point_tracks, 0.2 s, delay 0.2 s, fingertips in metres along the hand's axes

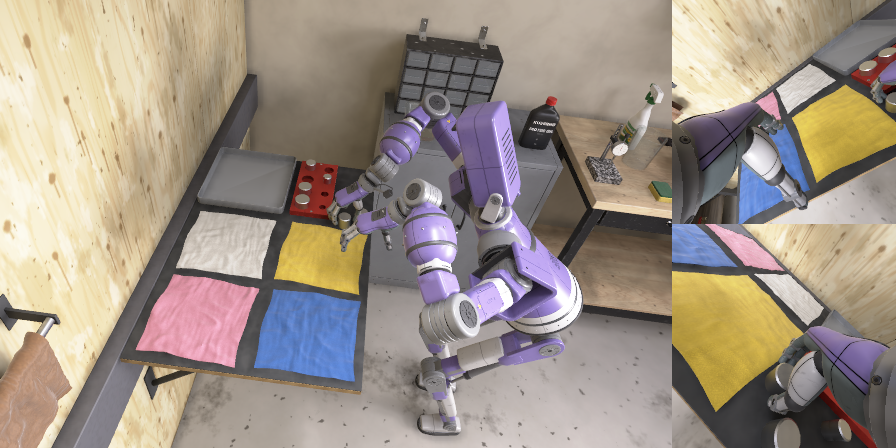R 30 -16 1551, -9 72 69, -98 6 -19, 53, tips 15 13 124, 24 80 126, 6 81 126, -10 40 66. L 82 53 1243, -9 72 69, 99 12 0, 96, tips 15 12 123, 21 -106 124, 4 -106 125, -13 -107 122. Base. Camera 1980, 9 -72 -69
0: (348.1, 190.2, 1.468)
1: (354.8, 217.6, 1.558)
2: (333.3, 218.9, 1.544)
3 thumb: (0.015, 0.013, 0.124)
4 index: (0.024, 0.080, 0.126)
5 middle: (0.006, 0.081, 0.126)
6 ring: (-0.010, 0.040, 0.066)
10: (372.8, 209.3, 1.161)
11: (388.0, 245.7, 1.243)
12: (344.4, 240.3, 1.243)
13 thumb: (0.015, 0.012, 0.123)
14 index: (0.021, -0.106, 0.124)
15 middle: (0.004, -0.106, 0.125)
16 ring: (-0.013, -0.107, 0.122)
base: (0.000, 0.000, 0.000)

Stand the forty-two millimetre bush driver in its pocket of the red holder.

0: (347.9, 189.1, 1.467)
1: (352.0, 216.7, 1.555)
2: (335.7, 217.7, 1.544)
3 thumb: (0.015, 0.024, 0.124)
4 index: (0.024, 0.069, 0.125)
5 middle: (0.006, 0.069, 0.126)
